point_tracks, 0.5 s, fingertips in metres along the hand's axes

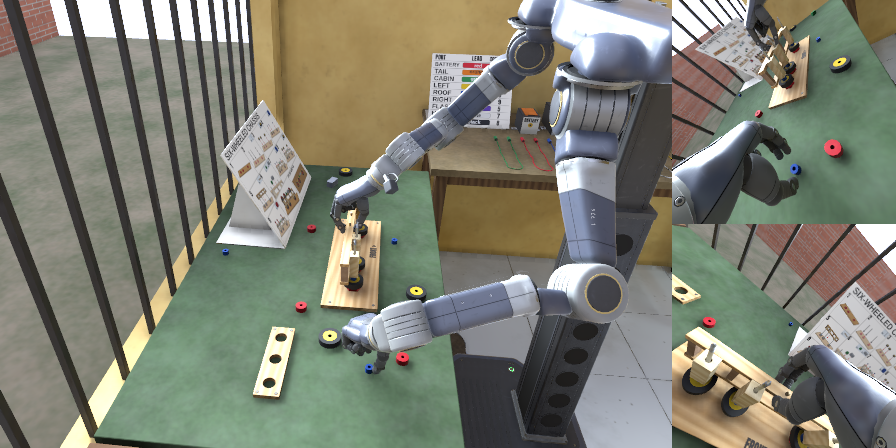R 33 7 1236, -5 84 55, -99 -9 5, 15, tips 15 31 124, 23 60 125, 6 60 126, -10 43 56, -22 41 51. L 67 261 970, -4 82 57, 41 54 -74, 34, tips 15 -22 124, 24 -71 125, 6 -71 125, -10 -40 66, -21 -39 60. Base. Camera 776, 1 -85 -53
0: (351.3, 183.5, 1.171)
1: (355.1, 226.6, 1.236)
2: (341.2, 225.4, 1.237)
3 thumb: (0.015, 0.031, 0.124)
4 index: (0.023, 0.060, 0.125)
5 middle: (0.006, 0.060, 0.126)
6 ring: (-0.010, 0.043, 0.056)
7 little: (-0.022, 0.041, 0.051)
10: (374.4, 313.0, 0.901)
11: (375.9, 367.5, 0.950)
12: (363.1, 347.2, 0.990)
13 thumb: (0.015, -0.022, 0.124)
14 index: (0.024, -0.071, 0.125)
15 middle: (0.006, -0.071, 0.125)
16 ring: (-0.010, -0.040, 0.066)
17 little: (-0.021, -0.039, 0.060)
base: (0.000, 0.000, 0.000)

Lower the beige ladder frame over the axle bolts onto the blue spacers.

0: (351.7, 174.7, 1.168)
1: (358.1, 218.7, 1.233)
2: (339.3, 217.0, 1.235)
3 thumb: (0.015, 0.023, 0.125)
4 index: (0.024, 0.068, 0.126)
5 middle: (0.006, 0.068, 0.126)
7 little: (-0.021, 0.041, 0.051)
10: (374.4, 313.0, 0.901)
11: (375.9, 367.6, 0.950)
12: (363.0, 347.1, 0.990)
14 index: (0.024, -0.072, 0.125)
15 middle: (0.006, -0.070, 0.125)
